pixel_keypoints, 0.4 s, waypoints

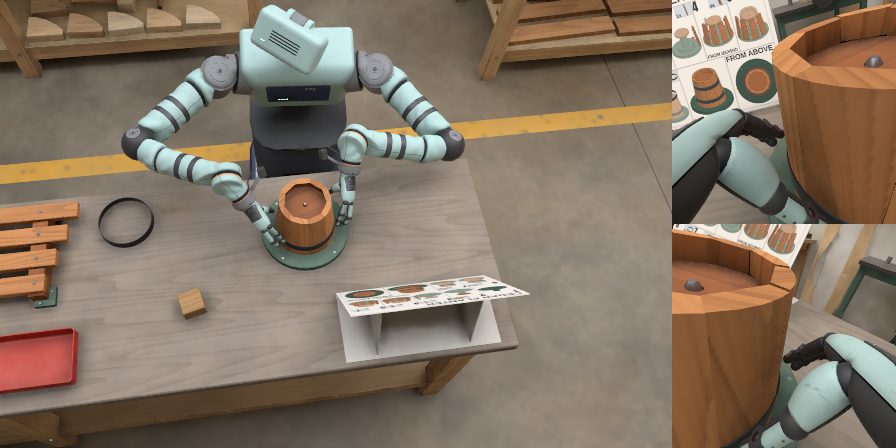R -162 6 1647, 43 24 87, 32 86 -39, 81, tips 13 -10 103, 17 88 105, 4 89 105. L -10 -43 1680, -50 54 67, -40 -83 38, 81, tips 13 11 103, 18 -88 104, 3 -89 105. Base. Camera 2381, 4 -45 -89

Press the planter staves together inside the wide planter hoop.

R427480504445476503455519505t500500500i500501499m500500500 L508443497479459497494503497t500500500i500500500m500500500 B500500500
